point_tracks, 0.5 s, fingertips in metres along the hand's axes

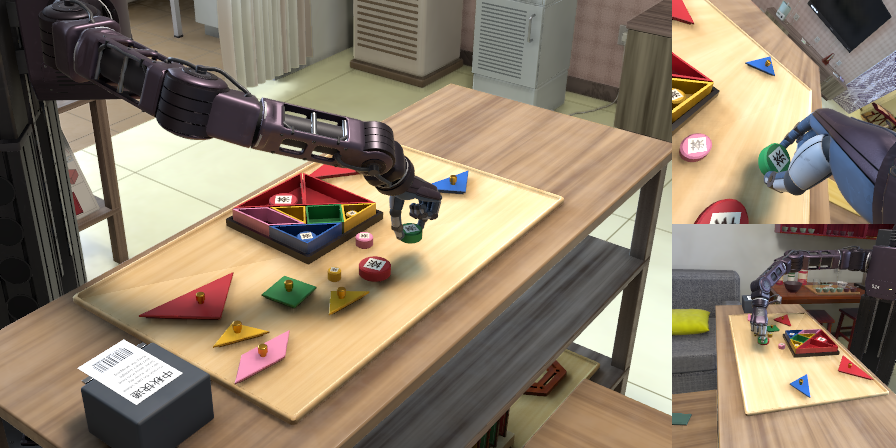R 120 6 1515, 1 86 51, 76 -34 55, 20, tips 13 16 104, 13 61 105, 5 36 57, -8 33 51, -18 33 46. Base. Camera 838, -1 -86 -51
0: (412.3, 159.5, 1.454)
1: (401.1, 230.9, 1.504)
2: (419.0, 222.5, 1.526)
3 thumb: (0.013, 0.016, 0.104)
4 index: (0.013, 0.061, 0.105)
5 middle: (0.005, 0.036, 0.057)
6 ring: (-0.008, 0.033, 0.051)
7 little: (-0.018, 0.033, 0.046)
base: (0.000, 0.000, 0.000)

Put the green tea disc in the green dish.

0: (345.8, 132.6, 1.503)
1: (340.8, 201.4, 1.556)
2: (351.2, 196.0, 1.572)
3 thumb: (0.013, 0.022, 0.103)
4 index: (0.014, 0.055, 0.104)
5 middle: (0.005, 0.037, 0.056)
6 ring: (-0.008, 0.034, 0.050)
7 little: (-0.018, 0.034, 0.045)
